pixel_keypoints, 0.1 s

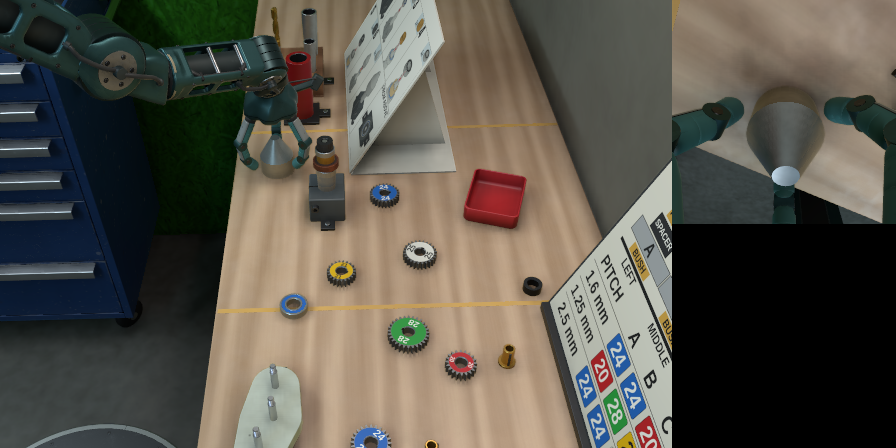R -108 -127 1342, 2 73 69, 2 69 -73, 71, tips 0 -44 153, 38 22 152, -38 22 152. Base. Camera 858, -3 -73 -68

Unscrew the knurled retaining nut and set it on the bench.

R433294489439362484437398495t500512500i490494500m510494500 B500500500
